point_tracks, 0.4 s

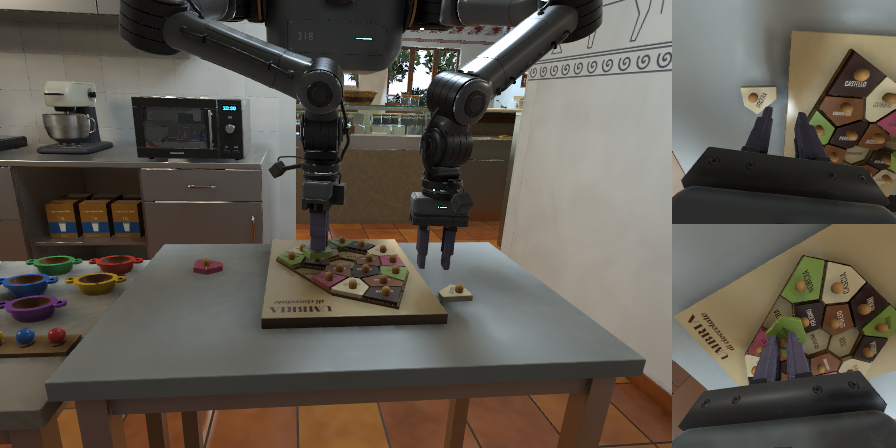R -32 34 789, -3 96 29, 15 -28 95, 14. L 178 67 757, -3 96 29, -100 -4 3, 33. Base. Camera 349, 3 -96 -29
0: (319.7, 178.5, 0.755)
1: (316.7, 243.6, 0.773)
2: (320.1, 237.9, 0.805)
10: (439.1, 195.7, 0.722)
11: (417.8, 259.0, 0.758)
12: (446.9, 260.3, 0.757)
base: (0.000, 0.000, 0.000)

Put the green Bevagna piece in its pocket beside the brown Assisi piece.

0: (344.0, 179.3, 0.791)
1: (337.8, 240.6, 0.814)
2: (345.6, 236.7, 0.838)
10: (465.1, 201.2, 0.718)
11: (442.5, 264.6, 0.754)
12: (471.6, 265.8, 0.753)
